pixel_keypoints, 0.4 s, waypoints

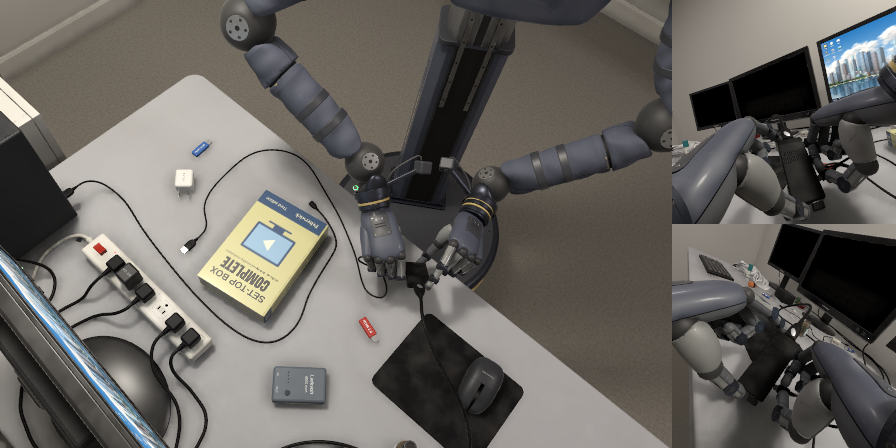R 117 93 1081, 19 70 69, 12 68 -72, 0, tips 17 34 107, 19 55 109, 7 44 68, -10 42 60, -22 40 55. L 168 89 1055, -64 73 25, -1 -33 94, 61, tips 15 5 124, 14 -97 125, 7 -45 63, -10 -43 56, -22 -42 51. Base. Camera 1028, 7 -47 -88

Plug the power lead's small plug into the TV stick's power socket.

R552506498559564500561579497t501504498i501497498m500500500r500500499l500500500 L633500500585559493591581507t500467500i502532500m500500500r500500500l500500500 B500500500
